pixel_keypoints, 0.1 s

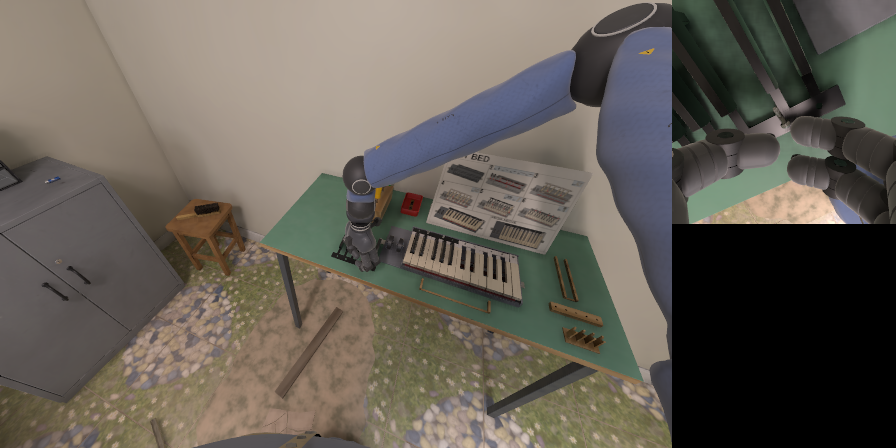R 79 122 851, 5 66 75, 57 59 -56, 6, tips 0 -15 158, 15 14 160, -15 14 160. Base. Camera 704, -1 -73 -69

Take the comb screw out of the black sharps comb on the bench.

R523521506521552502523556509t500499499i500500499m500500500 B500500500
